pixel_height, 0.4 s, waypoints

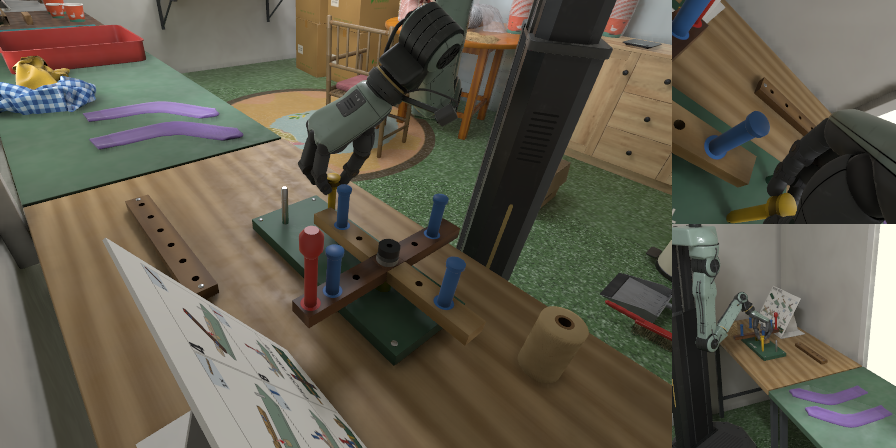R 13 333 585, -9 96 27, -91 3 -41, 16, tips 19 37 148, 31 73 150, 8 72 150, -13 52 68. Base. Camera 448, 3 59 81, 100 -5 0

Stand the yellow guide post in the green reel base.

R333182108500500500485t501509498i499494498m500497499r500499500 B500500500
